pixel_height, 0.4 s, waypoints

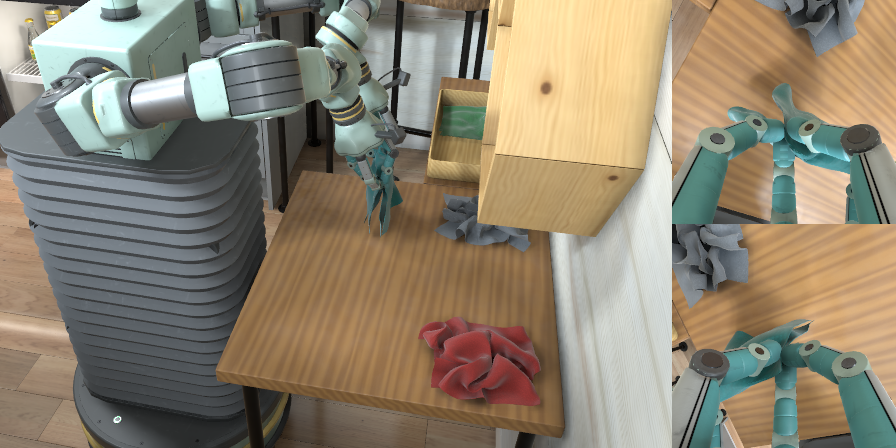R 80 692 1014, 36 93 4, -85 35 -38, 0, tips 0 -11 146, 5 3 143, -6 5 144. L 92 692 1120, 34 93 -13, 73 -35 -58, 2, tips 0 11 144, 6 -4 144, -8 -4 144. Base. Camera 846, 0 62 79, 100 0 0

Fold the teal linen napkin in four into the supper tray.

R382175159498508488499t500511495i490494493m512492492 L389145160498507488498t500492496i490506493m511507493 B500500500
